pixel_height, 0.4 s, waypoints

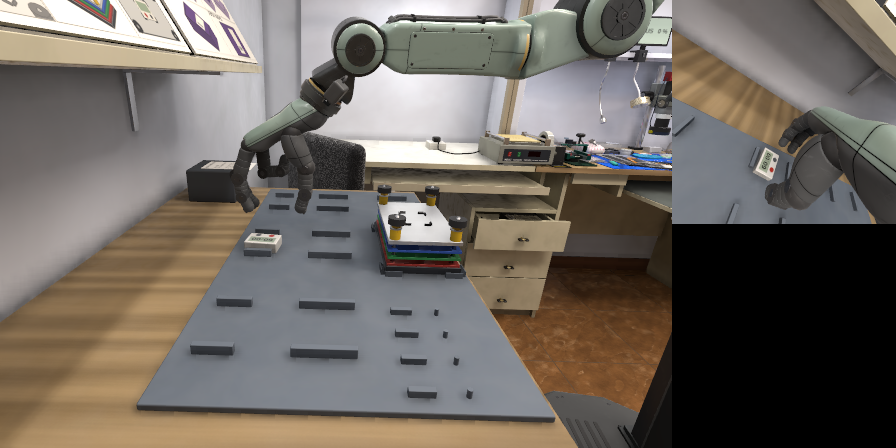R -93 191 596, 1 100 0, -98 1 18, 64, tips 19 14 148, 31 98 150, 8 97 150, -13 49 79. Base. Camera 281, 1 36 93, 100 -3 0

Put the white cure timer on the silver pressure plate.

R262215065499493501501t500500500i500500500m500501500r500500499 B500500500
